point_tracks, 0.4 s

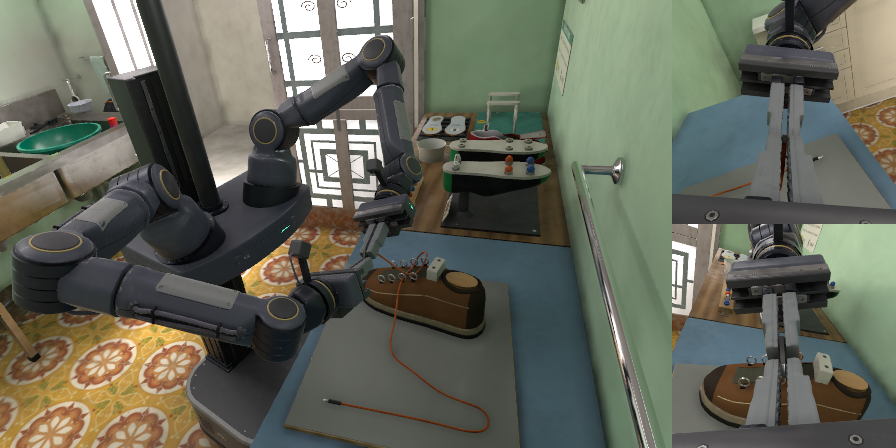R 49 74 738, 57 -31 76, 76 -14 -63, 5. L 61 50 758, -36 71 -61, -77 14 63, 5. Base. Camera 672, -11 -84 -53
0: (322.3, 294.2, 0.647)
1: (356.8, 264.9, 0.746)
2: (368.2, 263.8, 0.730)
10: (387.1, 205.4, 0.831)
11: (362.7, 250.9, 0.766)
12: (373.9, 249.5, 0.750)
base: (0.000, 0.000, 0.000)

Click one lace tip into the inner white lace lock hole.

0: (322.2, 295.7, 0.647)
1: (353.3, 266.5, 0.751)
2: (371.5, 264.7, 0.725)
10: (387.0, 204.2, 0.831)
11: (365.1, 250.2, 0.765)
12: (374.3, 249.0, 0.753)
